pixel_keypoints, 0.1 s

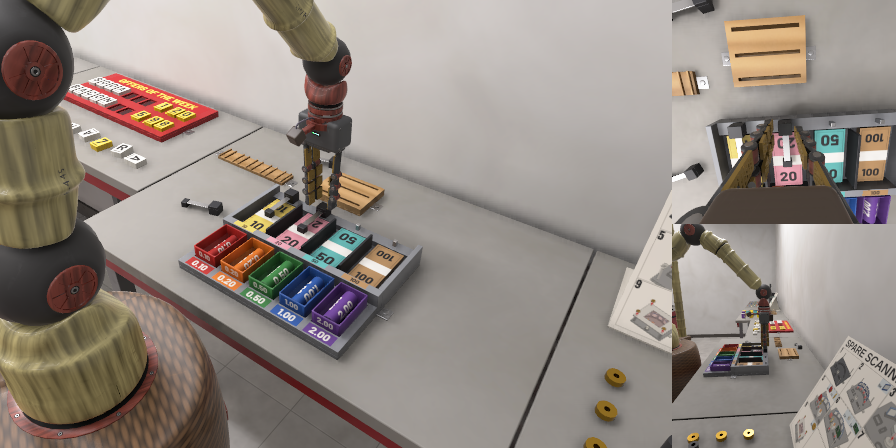R -26 -57 1014, -4 80 60, 81 38 -45, 33. Base. Camera 630, 4 -80 -60

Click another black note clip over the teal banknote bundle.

R471351482461425488481443479 B500500500
